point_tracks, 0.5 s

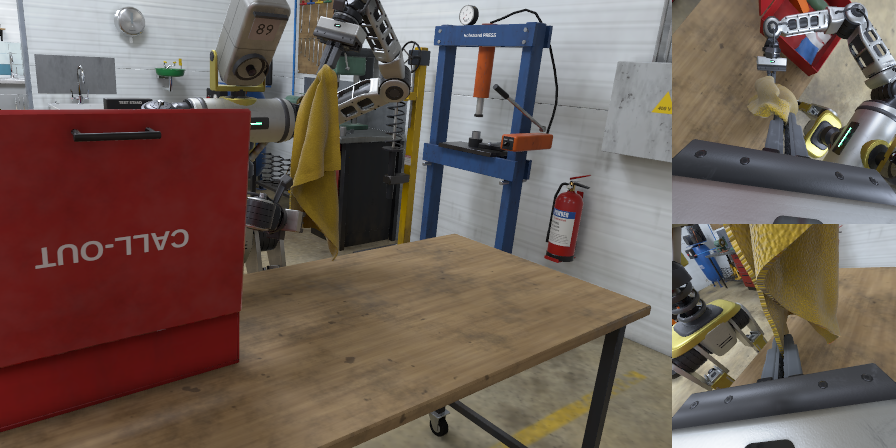R -106 -3 1321, 26 8 96, 96 13 -26, 3. L -28 -355 1281, -39 92 1, -83 -35 42, 5. Base. Camera 573, 5 -96 -28
0: (273.2, 217.1, 1.205)
1: (286.8, 221.2, 1.324)
2: (295.7, 222.4, 1.318)
10: (342.9, 24.2, 1.280)
11: (318.8, 70.4, 1.286)
12: (327.5, 72.9, 1.276)
base: (0.000, 0.000, 0.000)

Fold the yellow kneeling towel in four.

0: (273.2, 215.6, 1.206)
1: (287.8, 220.7, 1.324)
2: (295.4, 221.8, 1.319)
10: (342.8, 25.4, 1.281)
11: (319.4, 71.5, 1.285)
12: (326.7, 73.9, 1.279)
